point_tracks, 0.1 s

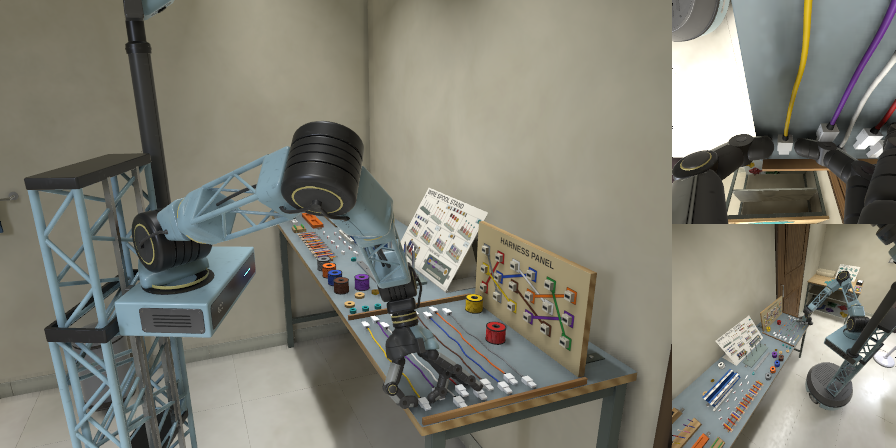R 197 403 1107, 21 97 -10, 95 -17 26, 24, tips 0 -24 156, 30 127 155, 0 23 160, -30 124 157. Base. Camera 719, -4 -96 -29
0: (410.6, 349.0, 1.119)
1: (413.7, 405.0, 1.101)
2: (431.1, 399.7, 1.112)
3: (0.000, -0.024, 0.156)
4: (0.030, 0.127, 0.155)
5: (0.000, 0.023, 0.160)
6: (-0.030, 0.124, 0.157)
base: (0.000, 0.000, 0.000)

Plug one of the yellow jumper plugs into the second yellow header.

0: (410.9, 350.8, 1.120)
1: (414.8, 406.5, 1.103)
2: (431.1, 401.5, 1.113)
3: (0.000, -0.023, 0.159)
4: (0.030, 0.125, 0.157)
5: (0.000, 0.019, 0.160)
6: (-0.030, 0.124, 0.158)
